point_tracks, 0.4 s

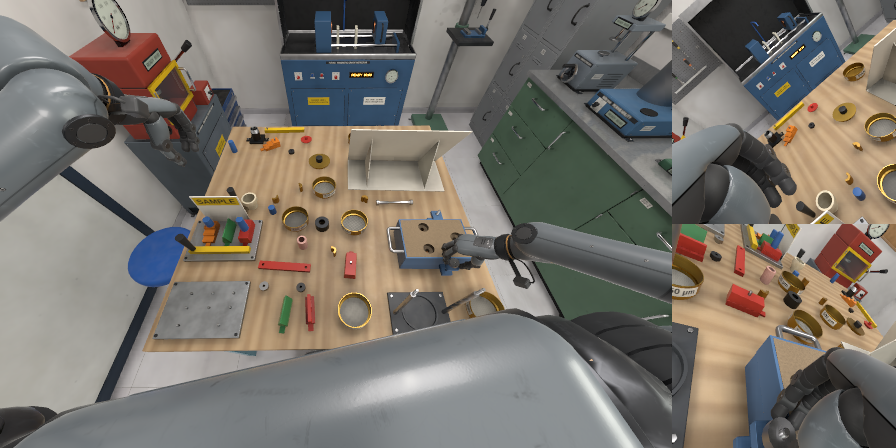R 361 116 677, -1 55 83, -83 -47 31, 25, tips 16 26 123, 25 67 125, 6 69 125, -13 40 63. L -309 -147 458, 0 54 84, -6 84 -54, 26, tips 16 -25 124, 25 -68 124, 6 -68 125, -13 -40 67. Base. Head -11 57. Camera 1588, 0 -55 -84
0: (475.3, 242.0, 0.577)
1: (461.7, 265.2, 0.670)
2: (446.9, 257.4, 0.684)
3: (0.016, 0.026, 0.123)
4: (0.025, 0.067, 0.125)
5: (0.006, 0.069, 0.125)
6: (-0.013, 0.040, 0.063)
10: (140.9, 89.7, 0.357)
11: (178.7, 158.7, 0.445)
12: (188.4, 143.6, 0.470)
13: (0.016, -0.025, 0.124)
14: (0.025, -0.068, 0.124)
15: (0.006, -0.068, 0.125)
16: (-0.013, -0.040, 0.067)
base: (0.000, 0.000, 0.000)
head: (-0.197, 0.990)

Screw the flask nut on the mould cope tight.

0: (475.2, 242.0, 0.577)
1: (463.4, 266.7, 0.668)
2: (445.1, 255.3, 0.688)
3: (0.017, 0.018, 0.123)
4: (0.026, 0.073, 0.125)
5: (0.006, 0.073, 0.125)
6: (-0.013, 0.040, 0.066)
10: (141.8, 89.4, 0.358)
11: (179.3, 158.4, 0.446)
12: (189.0, 143.3, 0.471)
13: (0.017, -0.025, 0.124)
head: (-0.195, 0.989)
